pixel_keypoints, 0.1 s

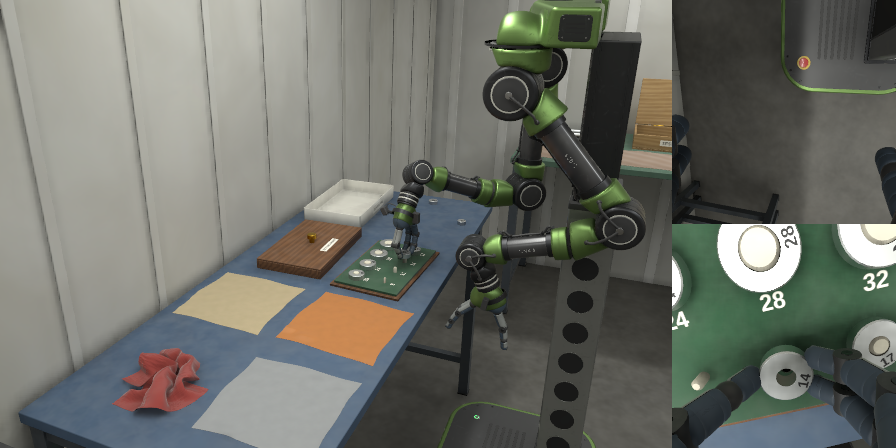R 203 82 1858, 2 92 40, 58 -34 74, 29, tips 0 -23 145, 12 23 146, -12 23 146. L 371 286 1639, -14 86 50, 87 35 -36, 126, tips 0 75 145, 12 -74 147, -12 -74 147. Base. Camera 1690, -1 -93 -38

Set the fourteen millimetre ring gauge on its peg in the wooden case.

R569486501565545504570539498t500511497i500490497m500490497 B500500500
